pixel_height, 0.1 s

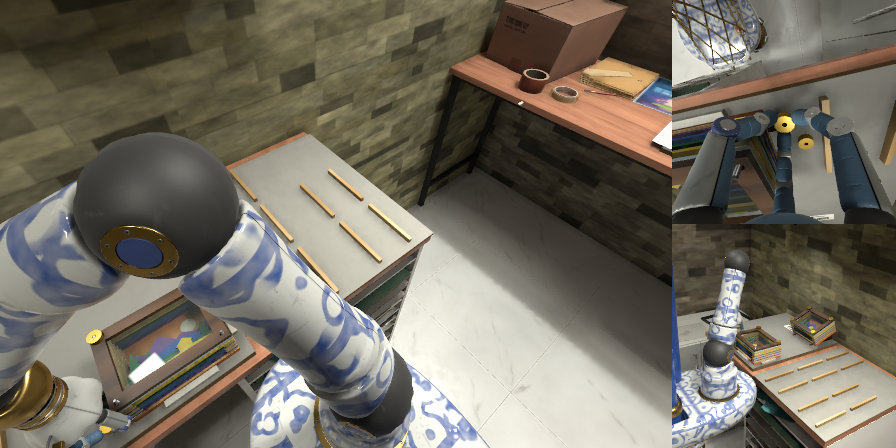R -369 612 91, 0 100 0, -100 0 8, 20, tips 0 -17 146, 16 9 146, -16 9 146. Base. Camera 663, 0 77 64, 100 0 0

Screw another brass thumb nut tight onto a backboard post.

R103423059500500500486t500506497i492496496m508495496
